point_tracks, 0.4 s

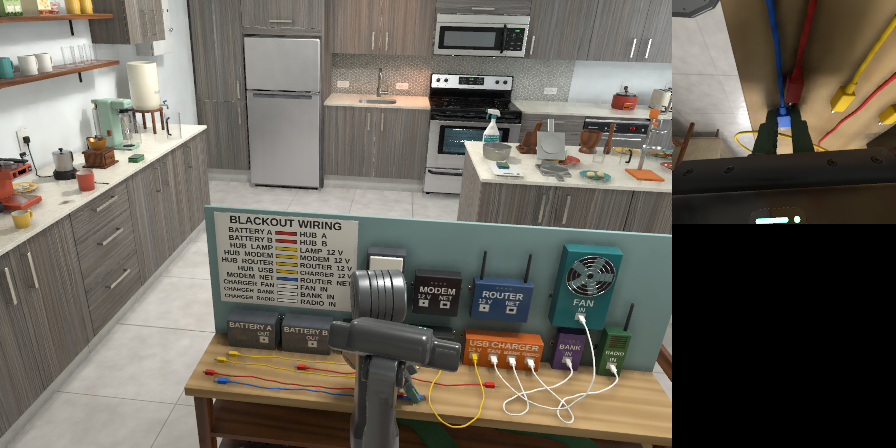R 212 465 1370, 49 80 36, -3 -40 92, 14. Base. Camera 983, 2 -92 -40
0: (393.7, 363.7, 1.327)
1: (414.5, 399.0, 1.355)
2: (412.3, 390.2, 1.386)
base: (0.000, 0.000, 0.000)

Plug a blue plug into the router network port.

0: (398.5, 348.6, 1.314)
1: (418.9, 382.6, 1.349)
2: (417.4, 377.5, 1.367)
base: (0.000, 0.000, 0.001)
